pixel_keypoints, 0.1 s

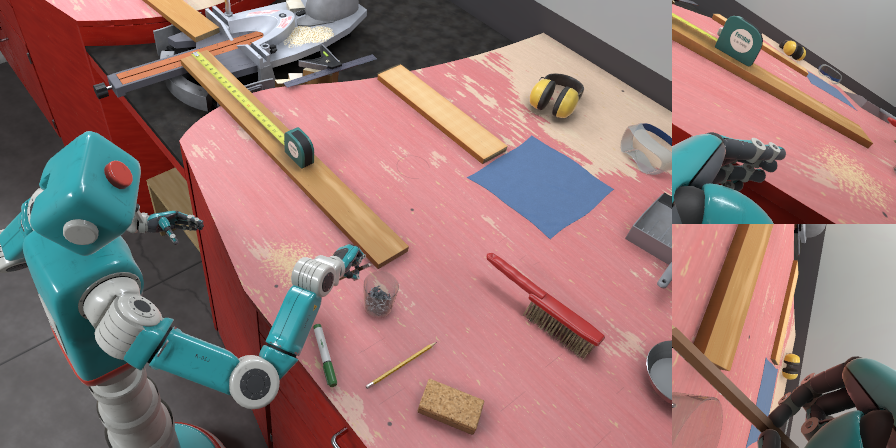R 46 88 1253, 62 42 66, 5 -86 51, 0, tips 11 21 72, 12 33 73, 4 30 42, -6 27 38, -14 27 34. L -322 17 1388, 81 52 -26, -55 52 -65, 63, tips 10 8 81, 14 -69 82, 3 -70 83, -8 -70 80, -19 -69 68. Camera 2052, 4 -65 -76

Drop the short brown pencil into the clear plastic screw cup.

R502516490545562481545553479t501508497i502492495r500500500l500500500 L312468500338526500365495500
